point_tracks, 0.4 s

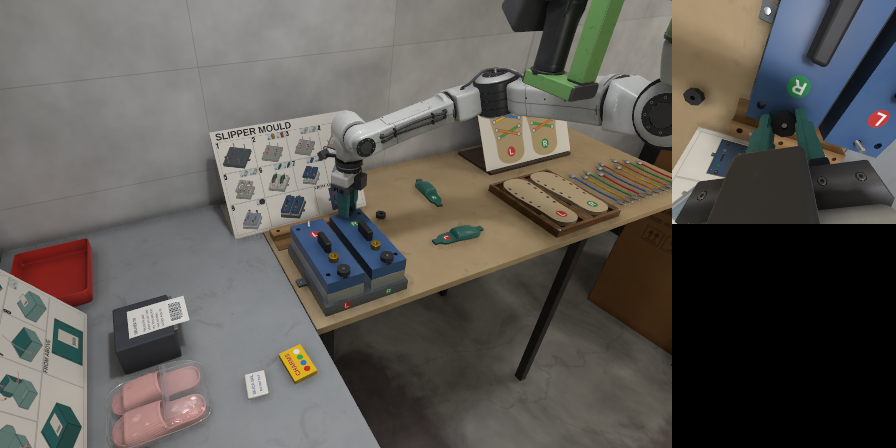R 31 -40 1141, -1 81 58, -53 49 -69, 29. Base. Camera 717, 1 -81 -58
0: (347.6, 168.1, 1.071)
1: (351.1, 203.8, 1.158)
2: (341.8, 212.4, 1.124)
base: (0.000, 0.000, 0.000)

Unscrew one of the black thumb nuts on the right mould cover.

0: (347.6, 168.0, 1.071)
1: (348.0, 202.0, 1.165)
2: (344.9, 214.1, 1.117)
